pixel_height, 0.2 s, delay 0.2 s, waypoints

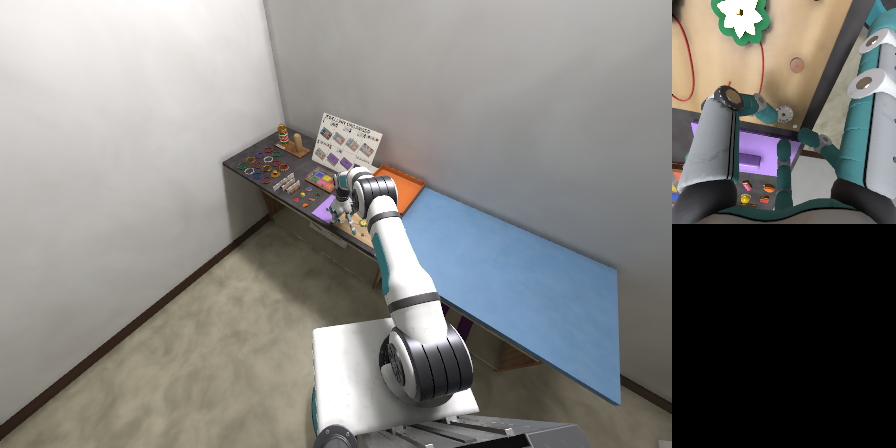R 30 879 738, 0 100 0, -98 0 -22, 34, tips 0 -25 132, 111 -36 131, 15 20 132, -15 21 133, -113 -36 129. Camera 916, 0 78 62, 100 0 0

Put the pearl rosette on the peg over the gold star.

R341221011500498500499t500500500i501500499m500500500r501500500l500500500
